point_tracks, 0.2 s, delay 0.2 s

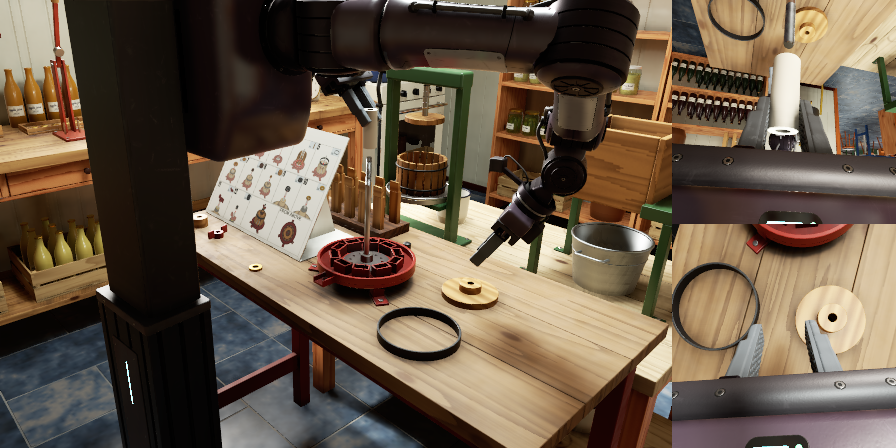R 264 53 1024, -50 67 56, 48 -33 82, 39. L 65 -205 1091, 51 86 -8, 61 -30 73, 26. Base. Camera 564, 1 -93 -38
0: (525.9, 207.1, 0.958)
1: (476.2, 258.5, 1.000)
2: (485.0, 246.5, 1.049)
10: (336.8, 65.1, 1.101)
11: (375.3, 115.0, 1.108)
12: (361.5, 118.8, 1.074)
base: (0.000, 0.000, 0.000)

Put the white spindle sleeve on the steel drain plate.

0: (526.1, 207.2, 0.958)
1: (476.4, 258.6, 1.000)
2: (485.2, 246.6, 1.049)
10: (337.2, 70.6, 1.106)
11: (371.2, 121.8, 1.105)
12: (365.1, 123.6, 1.089)
